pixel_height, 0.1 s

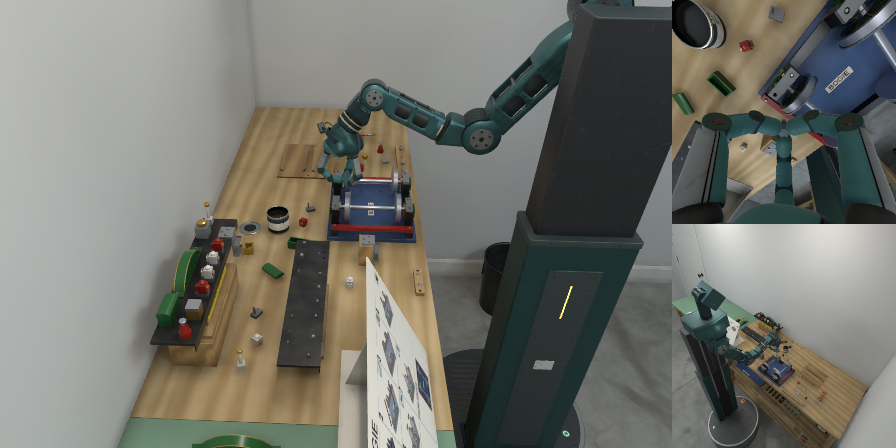R 25 703 1173, 1 100 -1, 99 0 14, 8, tips 0 -12 135, 10 6 136, -11 6 135. Base. Camera 854, 1 58 82, 100 -1 0

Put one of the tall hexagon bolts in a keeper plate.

R335192119500500501492t500504498i495496496m505496496
